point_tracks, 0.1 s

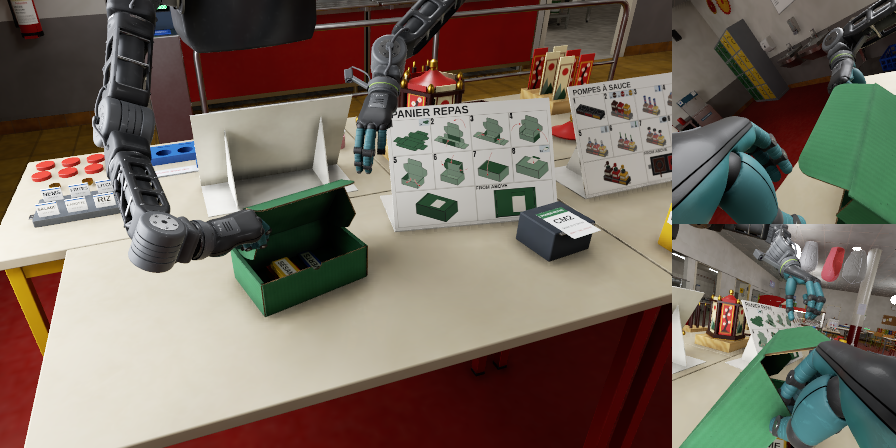R -156 36 976, 19 39 90, 84 -54 6, 0, tips 16 39 124, 24 53 125, 7 52 125, -10 43 56. L 61 -120 1022, -4 94 33, 22 -32 92, 44, tips 15 -17 125, 24 -76 125, 7 -76 125, -10 -40 66. Base. Camera 1474, -3 -86 -51
0: (228.8, 216.3, 0.868)
1: (248.2, 244.7, 0.975)
2: (257.1, 239.0, 0.976)
3: (0.016, 0.039, 0.124)
4: (0.024, 0.053, 0.125)
5: (0.007, 0.052, 0.125)
6: (-0.010, 0.043, 0.056)
10: (369.6, 100.5, 0.982)
11: (368.6, 159.1, 1.051)
12: (363.1, 165.9, 0.992)
13: (0.015, -0.017, 0.125)
14: (0.024, -0.076, 0.125)
15: (0.007, -0.076, 0.125)
16: (-0.010, -0.040, 0.066)
base: (0.000, 0.000, 0.000)

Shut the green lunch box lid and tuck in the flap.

0: (228.7, 216.8, 0.869)
1: (248.3, 245.2, 0.977)
2: (257.2, 239.5, 0.978)
3: (0.014, 0.049, 0.120)
4: (0.023, 0.048, 0.123)
5: (0.005, 0.042, 0.118)
6: (-0.010, 0.042, 0.056)
10: (349.8, 96.5, 0.960)
11: (349.2, 154.6, 1.036)
12: (350.6, 163.7, 0.977)
14: (0.024, -0.077, 0.125)
15: (0.006, -0.076, 0.125)
